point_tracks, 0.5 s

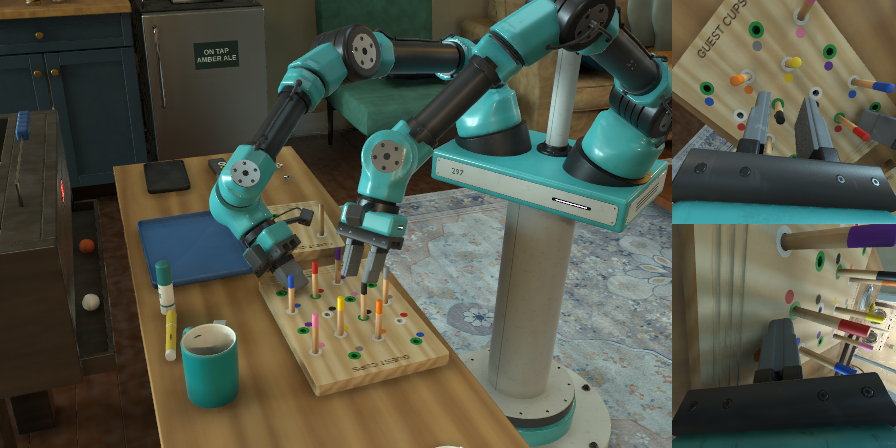R -70 105 1280, 60 79 -14, 50 -50 -71, 0. L 40 77 1161, -24 97 10, -83 -26 50, 28. Camera 709, 0 -89 -45
0: (255.8, 228.5, 1.296)
1: (292.9, 284.9, 1.287)
2: (298.1, 279.8, 1.273)
10: (378.4, 198.3, 1.150)
11: (347.5, 266.8, 1.173)
12: (372.6, 275.4, 1.150)

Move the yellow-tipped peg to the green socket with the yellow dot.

0: (256.1, 230.7, 1.298)
1: (292.9, 287.2, 1.289)
2: (298.2, 282.3, 1.275)
10: (356.6, 217.7, 1.121)
11: (325.5, 287.7, 1.144)
12: (351.1, 296.8, 1.121)
